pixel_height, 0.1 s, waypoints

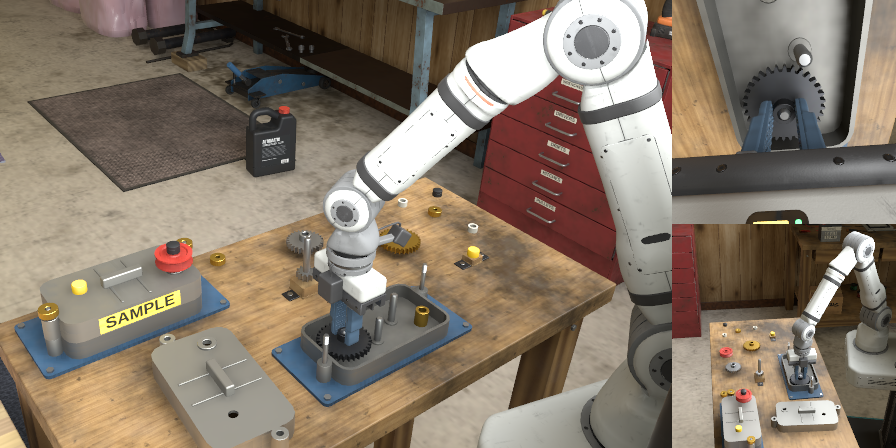R 55 704 866, 1 100 0, 62 0 -78, 22. Base. Camera 746, 3 51 86, 100 -6 0

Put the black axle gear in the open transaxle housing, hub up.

R344331039500500501479 B501500500
